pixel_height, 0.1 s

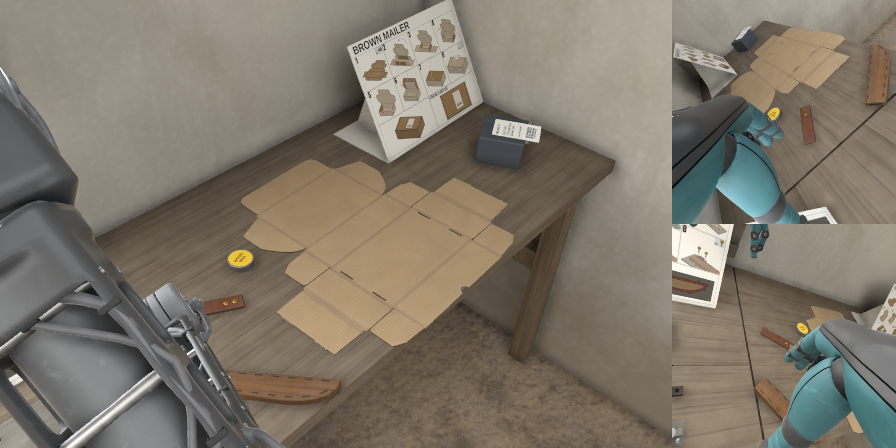R -203 716 550, 0 100 0, -16 0 99, 96, tips 15 -12 123, 21 106 124, 4 106 125, -13 107 122. L -444 737 763, 0 100 0, -83 0 -56, 96, tips 15 12 123, 21 -106 124, 4 -106 125, -13 -107 122. Base. Camera 966, 1 65 76, 100 -1 0

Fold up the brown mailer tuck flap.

R176367250 L049265230 B528498526
